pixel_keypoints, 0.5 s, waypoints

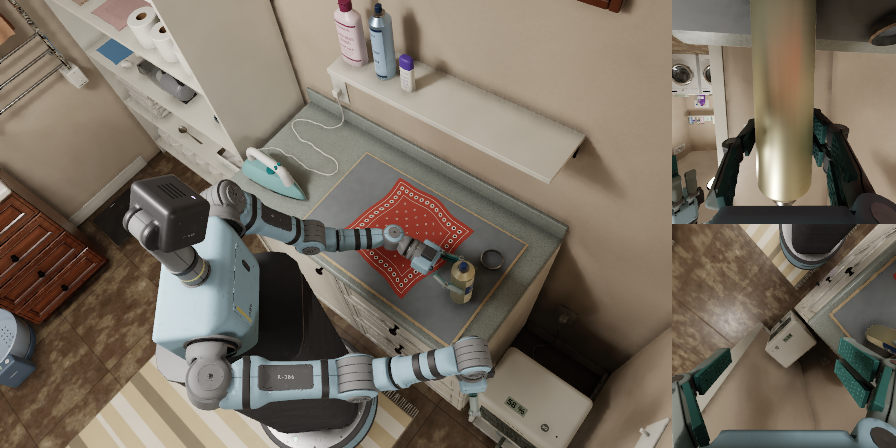R 299 362 1126, 18 49 85, -6 -86 51, 120. L 357 155 1380, 84 50 -21, 55 -77 32, 60. Camera 2319, -18 -49 -85

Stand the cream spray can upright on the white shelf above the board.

R631716500636785498622687501 L588544489632562487620592489
